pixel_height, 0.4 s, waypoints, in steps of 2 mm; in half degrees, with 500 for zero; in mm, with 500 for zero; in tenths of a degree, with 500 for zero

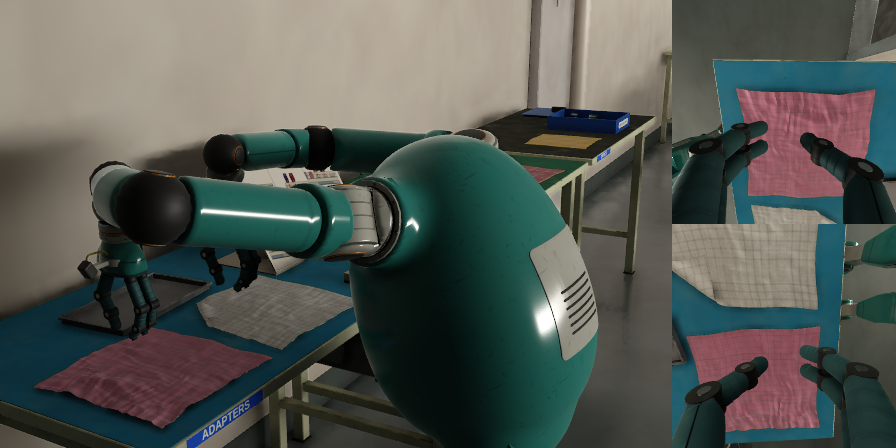R -204 535 1503, 0 100 0, 84 0 -54, 34, tips 0 -26 145, 12 25 147, -12 25 147. L -348 537 1298, 0 100 1, -83 0 55, 35, tips 0 27 145, 12 -25 147, -12 -25 147. Base. Camera 1481, 0 28 96, 100 2 0

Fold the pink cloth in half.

R230278473500502499501t500500500i500501500m500501500 L126324472500500500499t500498500i500500500m500500500 B492517517
